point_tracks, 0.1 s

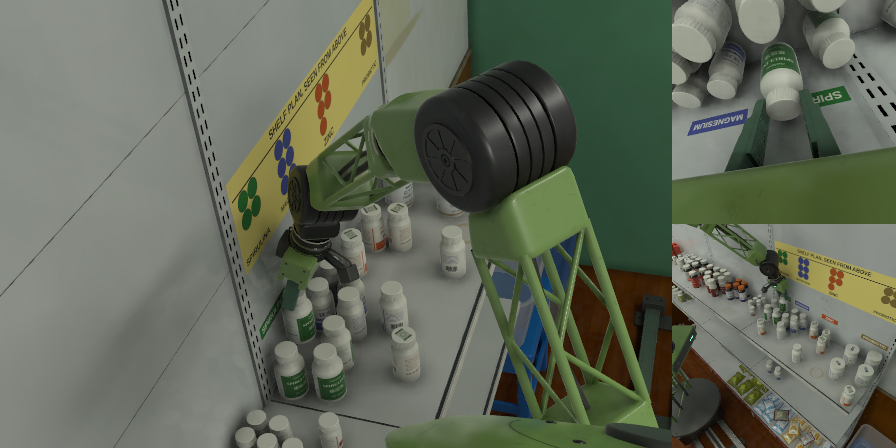R -70 122 1493, -22 69 69, -35 61 -72, 36. Base. Camera 1145, -11 -78 -61
0: (306.5, 248.2, 1.410)
1: (298.9, 285.8, 1.513)
2: (285.9, 308.4, 1.473)
base: (0.000, 0.000, 0.000)

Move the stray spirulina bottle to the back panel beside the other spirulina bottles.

0: (309.3, 261.6, 1.426)
1: (300.7, 299.4, 1.526)
2: (289.7, 318.9, 1.492)
